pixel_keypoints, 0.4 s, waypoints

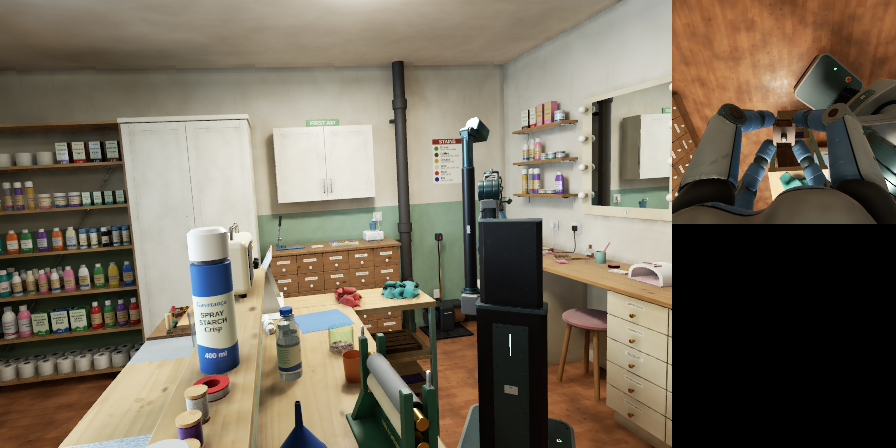R 824 21 2019, 6 99 10, -63 12 -76, 40, tips 0 -30 157, 30 0 157, 0 30 157, -30 0 157. Base. Camera 564, -6 -99 -10

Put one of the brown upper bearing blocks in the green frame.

R654471501655504498653506504t500506498i490502497m501489496r510502497 B408506414
